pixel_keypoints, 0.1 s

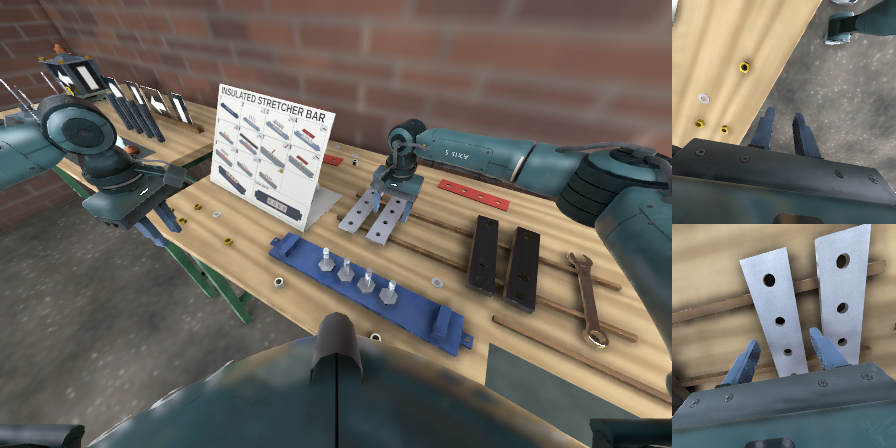R 147 -32 609, 0 70 72, -86 -36 36, 70. L -329 19 436, 0 69 72, -21 70 -68, 26. Base. Head 0 46. Camera 453, 0 -70 -72

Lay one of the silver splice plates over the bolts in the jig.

R560431515568494513537477512 L290437499 B500500500
